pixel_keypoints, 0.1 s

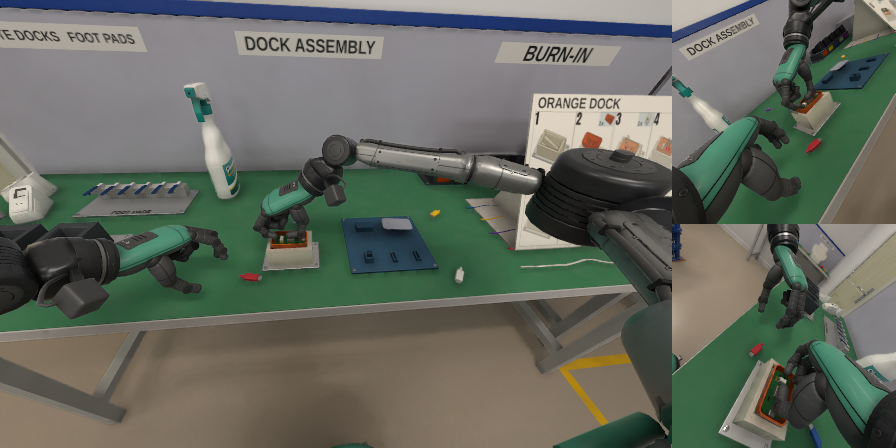R -114 32 481, -12 77 63, -99 -3 -15, 7, tips 17 32 105, 18 65 108, 6 43 74, -10 40 66, -22 39 59. L -235 83 409, 23 59 78, -37 79 -49, 52, tips 15 -13 124, 24 -80 125, 6 -81 125, -10 -40 66, -21 -39 59. Base. Head -14 33. Camera 392, 3 -77 -64

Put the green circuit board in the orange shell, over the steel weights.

R443440480454515484438513482t501494504i500500500m500500500r500500500l500500499 L314511503359591506383542499t500500500i500500500m500499500r500501500l500500500 B500500500 E500500
